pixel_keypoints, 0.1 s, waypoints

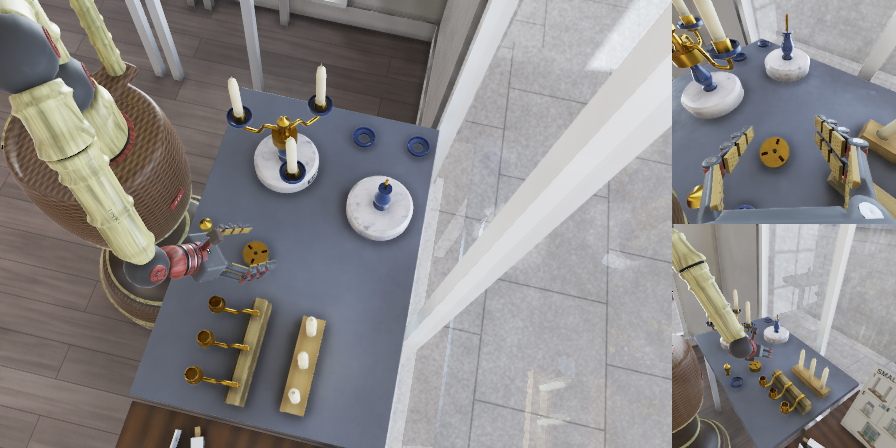R -185 56 1196, 62 -8 78, 51 80 -32, 98. Camera 1247, 5 -39 -92

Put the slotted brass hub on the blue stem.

R364553520395512518417574519
